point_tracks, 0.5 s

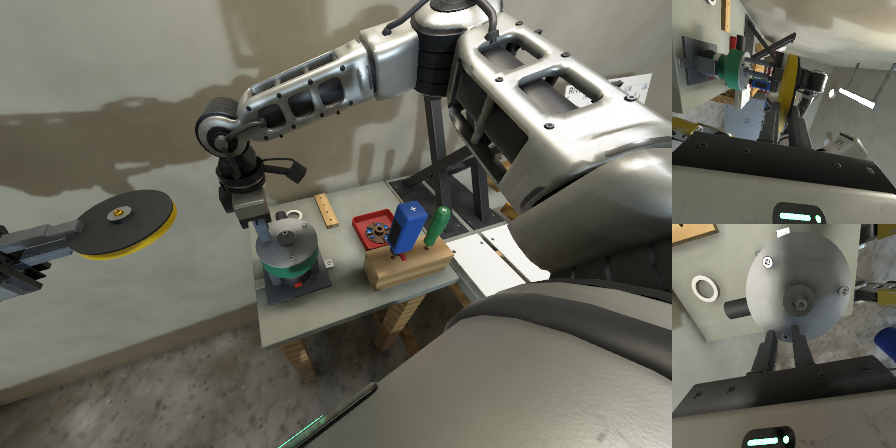R -145 13 451, 0 67 74, 34 70 -63, 21. L -353 15 305, 90 -32 29, 0 -67 -74, 13. Base. Head -30 48. Camera 497, 0 -67 -74
0: (244.9, 181.4, 0.361)
1: (261.3, 222.4, 0.463)
2: (264.2, 237.1, 0.438)
10: (-47.4, 267.2, 0.270)
11: (64.9, 226.1, 0.292)
12: (85.9, 241.7, 0.317)
base: (0.000, 0.000, 0.000)
head: (-0.522, 0.836)

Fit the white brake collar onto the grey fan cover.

0: (233.4, 162.2, 0.351)
1: (251.9, 202.2, 0.465)
2: (256.3, 230.3, 0.414)
10: (-47.2, 267.0, 0.270)
11: (69.2, 229.1, 0.297)
12: (82.0, 238.5, 0.312)
